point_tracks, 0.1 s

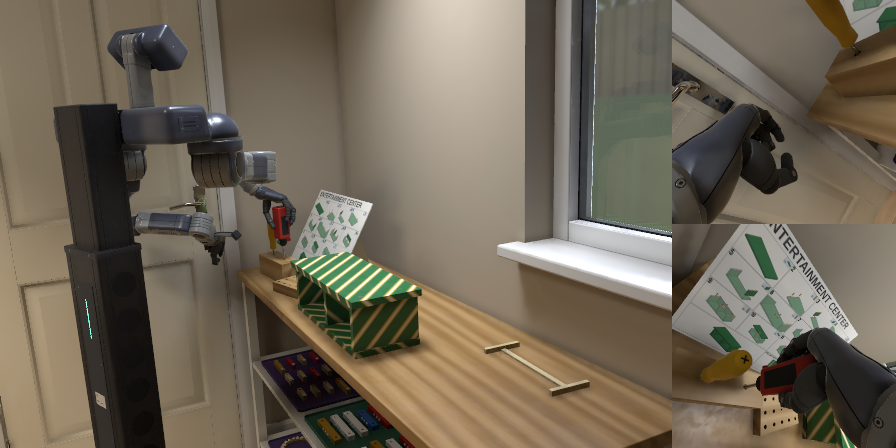R -186 1 1992, 21 98 1, 95 -20 22, 35, tips -1 20 123, 22 67 125, 6 74 126, -11 79 122, -28 66 109. L -397 121 2005, -7 84 54, -10 53 -84, 8, tips 18 -30 107, 18 -64 108, 6 -43 74, -10 -40 66, -22 -39 59. Base. Camera 1330, -6 -98 -20
0: (272.1, 188.2, 1.991)
1: (271.5, 224.9, 1.986)
2: (287.5, 221.5, 1.998)
3: (-0.001, 0.020, 0.123)
4: (0.022, 0.067, 0.125)
5: (0.006, 0.074, 0.126)
6: (-0.011, 0.079, 0.122)
7: (-0.028, 0.066, 0.109)
10: (216.3, 229.2, 1.940)
11: (216.4, 261.3, 1.993)
12: (218.6, 256.4, 2.017)
13: (0.018, -0.030, 0.107)
14: (0.018, -0.064, 0.108)
15: (0.006, -0.043, 0.074)
16: (-0.010, -0.040, 0.066)
17: (-0.022, -0.039, 0.059)
base: (0.000, 0.000, 0.000)

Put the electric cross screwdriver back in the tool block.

0: (272.3, 192.3, 1.994)
1: (273.8, 228.5, 1.990)
2: (285.5, 226.0, 1.999)
3: (0.005, 0.043, 0.118)
4: (0.021, 0.057, 0.122)
5: (0.005, 0.064, 0.123)
6: (-0.011, 0.077, 0.122)
10: (216.3, 229.2, 1.940)
11: (216.3, 261.3, 1.993)
12: (218.6, 256.4, 2.017)
13: (0.017, -0.030, 0.107)
14: (0.018, -0.063, 0.108)
15: (0.006, -0.044, 0.074)
16: (-0.010, -0.040, 0.065)
17: (-0.021, -0.039, 0.059)
